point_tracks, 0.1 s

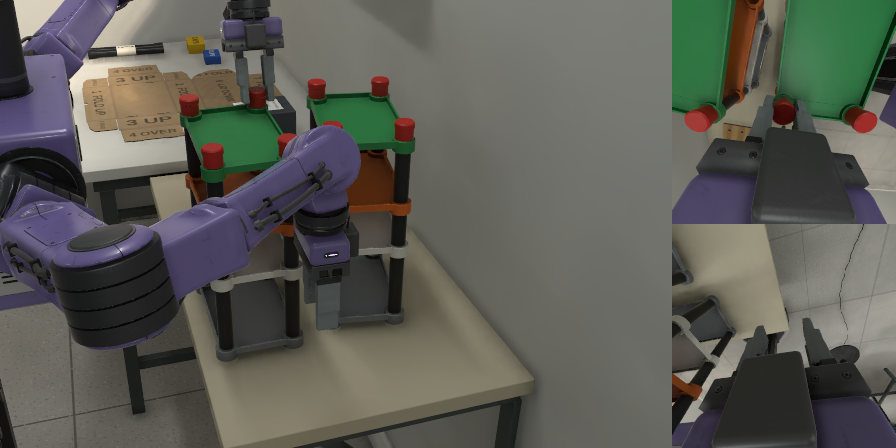R -20 108 1039, -1 87 49, 28 47 -84, 52. L -131 -215 1314, 7 96 26, -96 13 -24, 30. Base. Camera 821, 1 -87 -49
0: (319.9, 225.8, 0.980)
1: (312.8, 290.7, 1.068)
2: (327.0, 321.1, 1.009)
10: (249.4, 19.2, 1.283)
11: (241.2, 95.1, 1.308)
12: (271.1, 92.2, 1.320)
base: (0.000, 0.000, 0.000)

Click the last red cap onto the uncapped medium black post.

0: (320.0, 226.2, 0.981)
1: (312.9, 291.1, 1.069)
2: (327.1, 321.5, 1.009)
10: (249.6, 20.1, 1.284)
11: (250.4, 95.0, 1.313)
12: (262.3, 93.9, 1.318)
